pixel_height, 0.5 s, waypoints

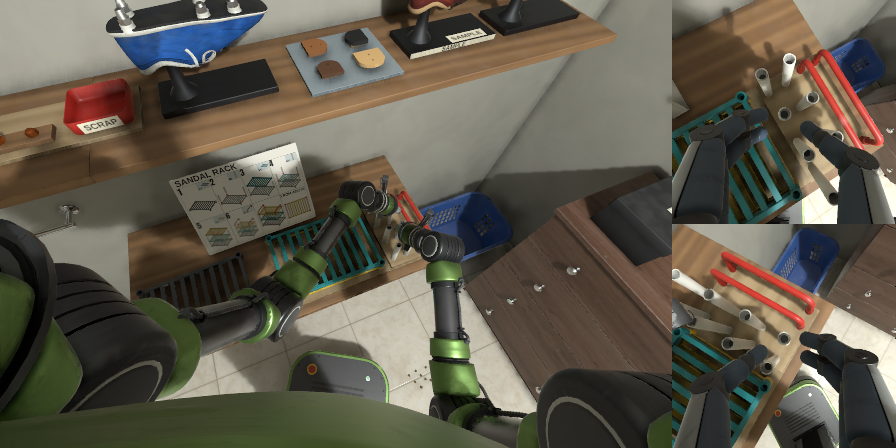R 241 803 406, 26 88 40, 84 0 -55, 35, tips 0 -27 146, 12 25 147, -12 25 147. L 147 803 515, 11 88 46, 97 0 -23, 35, tips 0 27 145, 12 -26 147, -12 -26 147. Base. Camera 984, 0 87 49, 100 0 0

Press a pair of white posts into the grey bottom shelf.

R412236179500500500501t500500500i500500500m500500500 L380206179500500500501t500500500i500500500m500500500 B501500500
